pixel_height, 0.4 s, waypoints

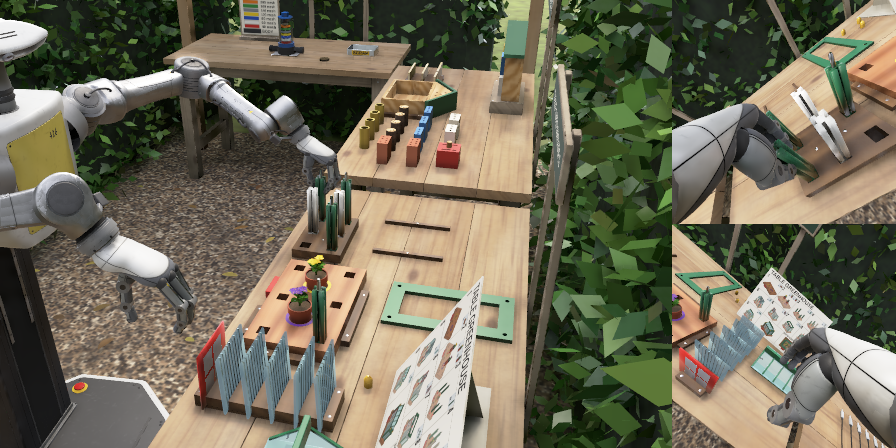R -289 624 840, 0 100 0, 99 0 -15, 68, tips 12 9 134, 25 93 136, 6 93 136, -11 93 132. L -50 798 1663, 0 100 0, -96 0 26, 19, tips 16 -33 134, 25 -68 135, 7 -68 136, -11 -61 131. Base. Camera 926, 0 48 88, 100 1 0

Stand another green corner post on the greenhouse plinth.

R157314302500499501501t500499500i500500500m500500500r500499500 L319176160501500500485t501484495i499508498m499508497r500500500 B500500500
